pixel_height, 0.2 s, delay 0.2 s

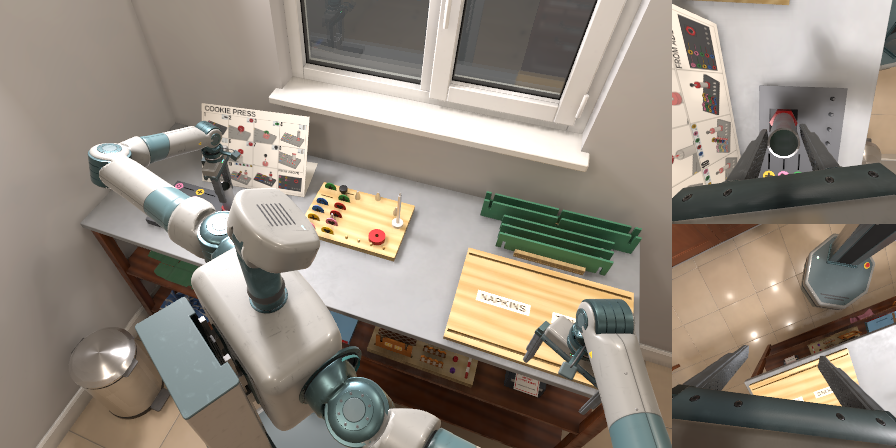R 419 996 392, 0 100 0, -60 0 80, 128. L -440 1216 1176, 0 100 -1, -20 -1 -98, 58. Base. Camera 1330, -3 77 64, 100 4 0

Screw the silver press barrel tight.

R556380333500500500500 L225191113500392501500 B500500500
